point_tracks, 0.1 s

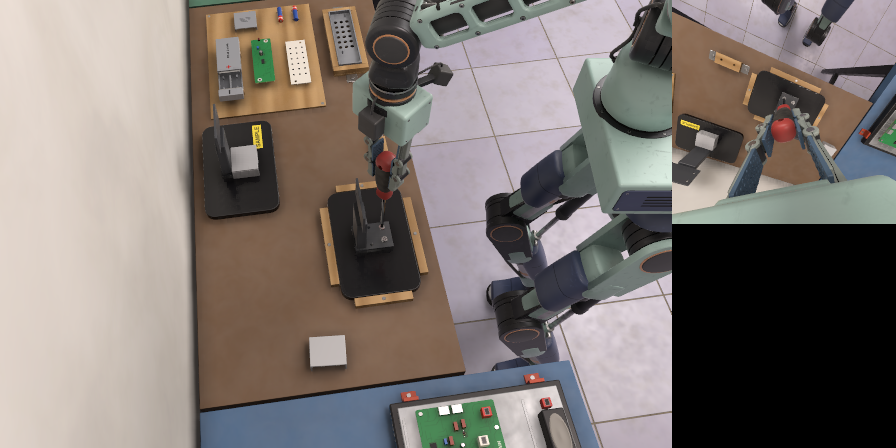R 78 -84 1006, 2 53 85, 72 59 -38, 31. Base. Camera 1809, -2 -52 -85
0: (389.1, 118.5, 0.904)
1: (373.1, 160.4, 1.015)
2: (397.2, 178.3, 0.996)
base: (0.000, 0.000, 0.000)

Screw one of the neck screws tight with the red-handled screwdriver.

0: (389.2, 118.5, 0.904)
1: (379.2, 167.0, 1.008)
2: (390.8, 171.6, 1.003)
